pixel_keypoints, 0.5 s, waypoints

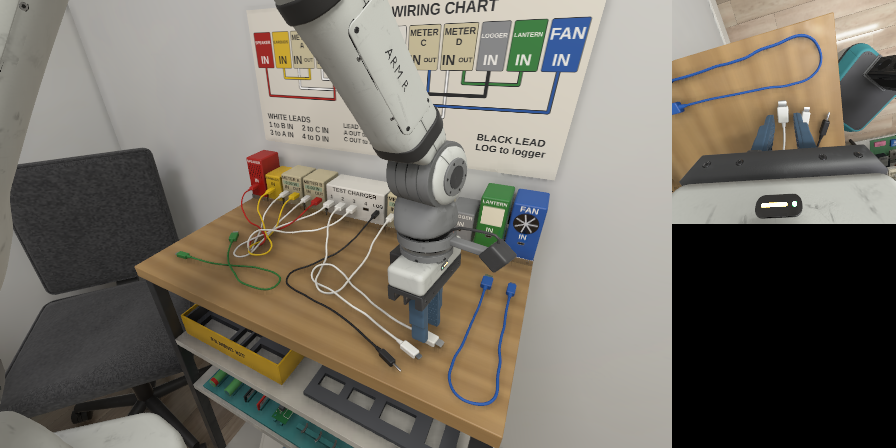R 126 140 484, 12 89 45, -64 41 -65, 27. Base. Camera 398, -5 -87 -50

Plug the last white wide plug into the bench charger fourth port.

R590557516594646520578676522 B500500500
